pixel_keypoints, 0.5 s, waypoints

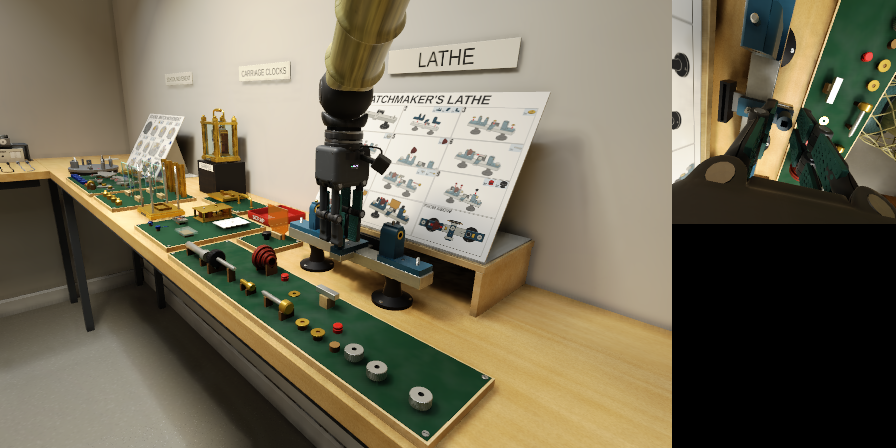R 7 12 673, -4 96 29, -74 17 -65, 28. Base. Camera 305, 3 -96 -29

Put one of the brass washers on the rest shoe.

R501405388511507416486515428
